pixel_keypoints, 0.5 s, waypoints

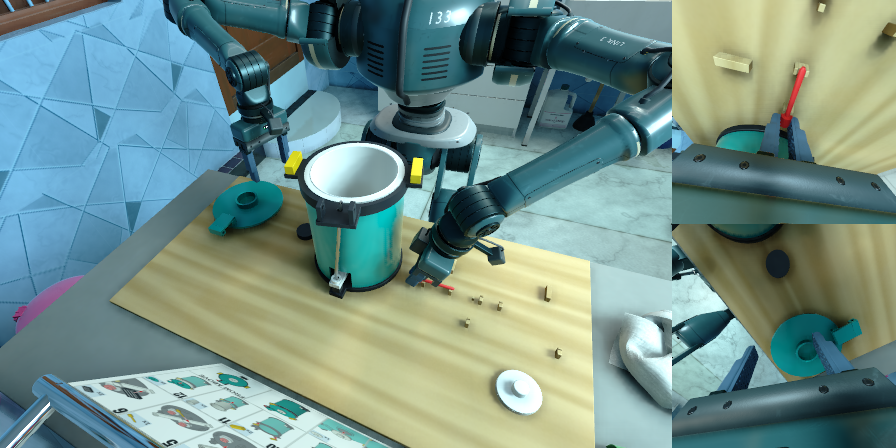R -147 -128 784, 7 73 68, -69 54 -49, 76. L 151 100 674, -26 57 78, -43 66 -62, 12. Base. Camera 583, -9 -71 -70

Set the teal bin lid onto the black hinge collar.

R394389612426438592391463613 L608527500575581506578569495 B500500500
